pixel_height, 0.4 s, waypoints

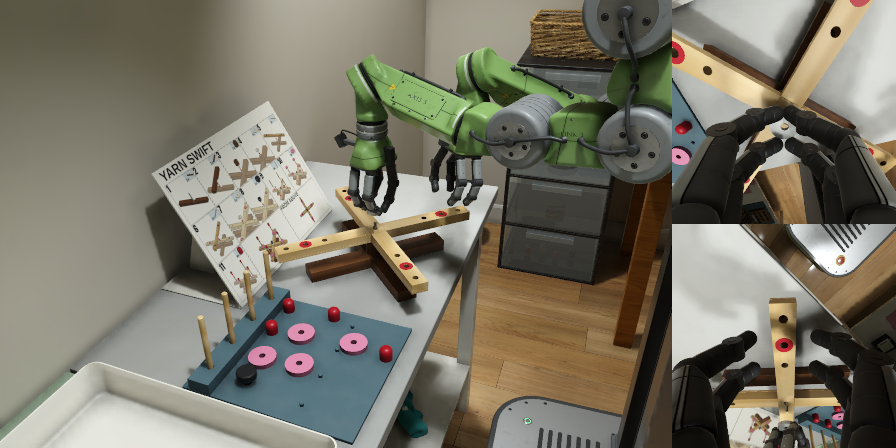R 211 579 1127, -19 98 -7, 33 -1 -94, 52, tips 18 -34 146, 18 34 147, -18 34 147, -18 -34 146. L 47 569 1069, 0 100 0, 68 0 74, 0, tips 19 6 146, 18 -8 146, -18 -8 146, -18 9 146. Base. Camera 703, -3 49 87, 100 5 0

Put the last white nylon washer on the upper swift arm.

R450192125500500500501t500500500i500501500m500501500r500499500 L373205132501500500500t499493496i500512495m500512494r500487494 B500500500
